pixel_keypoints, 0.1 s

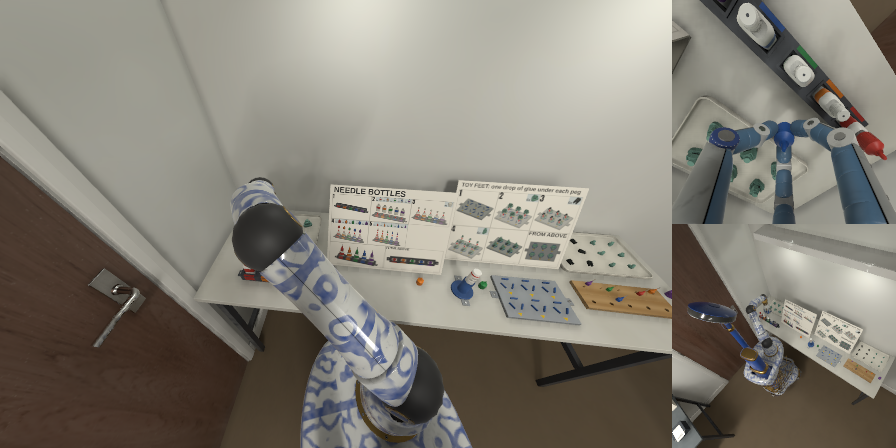R -206 84 787, -1 69 72, -99 8 -9, 17, tips 0 -16 146, 15 8 146, -14 8 146. Base. Camera 1507, 0 -69 -73

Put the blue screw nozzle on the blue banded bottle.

R438499470448533476442538470t500506497i492496496m507496496 B500500500
